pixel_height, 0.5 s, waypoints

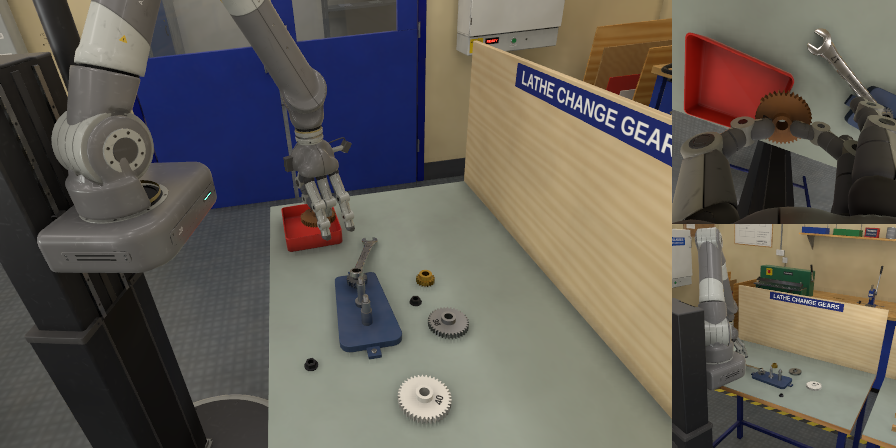R -86 513 931, 0 100 0, 49 0 -87, 19, tips 0 -24 159, 30 95 176, 0 18 160, -30 95 176. Base. Camera 619, -4 51 86, 100 9 0

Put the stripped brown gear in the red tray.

R308200100500537499486t500506497i500500500m500490495r500500500
